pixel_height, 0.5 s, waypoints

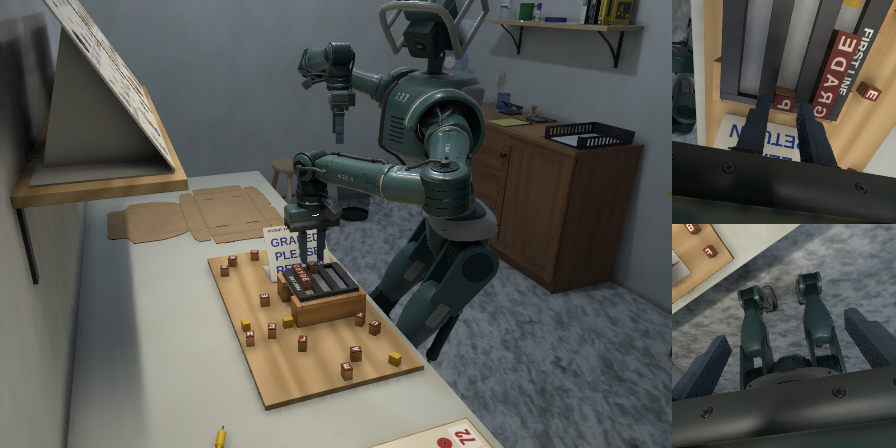R 9 338 1452, 0 100 0, -7 0 100, 110. L -47 522 1065, 0 100 -1, -93 0 -37, 27. Base. Camera 628, 0 39 92, 100 -1 0

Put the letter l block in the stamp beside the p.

R337133290 L308261121500463500505
